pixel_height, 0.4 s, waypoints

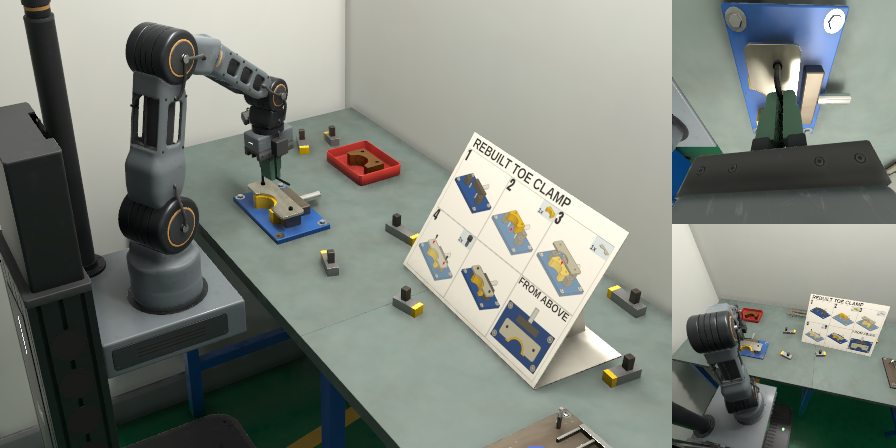R -145 893 1714, 1 100 0, 74 -1 67, 4. Base. Camera 985, 0 51 86, 100 0 0

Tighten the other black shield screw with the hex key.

R266172092501540501496 B500500500
